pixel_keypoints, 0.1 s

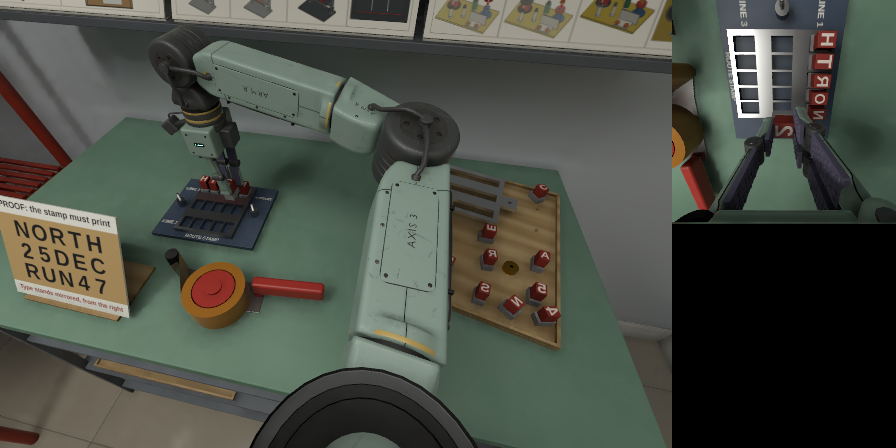R -224 -87 644, 0 65 76, 18 -75 64, 21. Base. Head 12 49. Camera 1336, 0 -65 -76

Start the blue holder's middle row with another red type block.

R376374520390454520397438514
